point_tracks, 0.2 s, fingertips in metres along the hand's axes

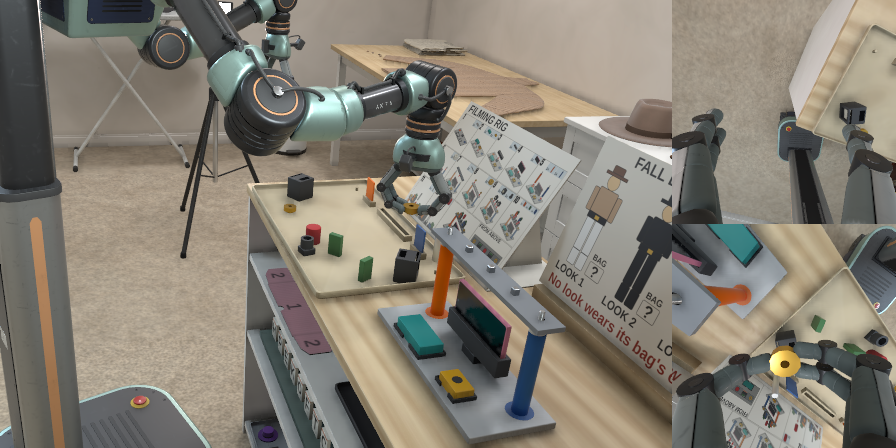R 135 -19 1238, -8 91 42, -92 -23 31, 19, tips 0 -19 128, 12 17 130, -12 17 130. L -155 -339 1759, -7 91 41, 60 37 -71, 126, tips 0 75 145, 12 -74 147, -12 -74 147. Base. Camera 643, 8 -91 -41
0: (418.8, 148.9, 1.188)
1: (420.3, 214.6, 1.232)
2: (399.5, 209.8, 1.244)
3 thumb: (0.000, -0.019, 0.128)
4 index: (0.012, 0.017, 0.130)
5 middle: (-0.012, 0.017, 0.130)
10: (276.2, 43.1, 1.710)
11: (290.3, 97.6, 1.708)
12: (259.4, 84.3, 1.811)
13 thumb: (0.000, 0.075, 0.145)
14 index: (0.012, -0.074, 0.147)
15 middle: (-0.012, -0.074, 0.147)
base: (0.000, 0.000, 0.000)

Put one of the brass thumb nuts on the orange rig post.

0: (439.6, 145.3, 1.141)
1: (437.0, 212.5, 1.189)
2: (422.9, 210.3, 1.193)
3 thumb: (0.000, -0.008, 0.123)
4 index: (0.012, 0.007, 0.125)
5 middle: (-0.012, 0.007, 0.125)
10: (276.2, 43.1, 1.710)
11: (290.3, 97.6, 1.708)
12: (259.3, 84.3, 1.811)
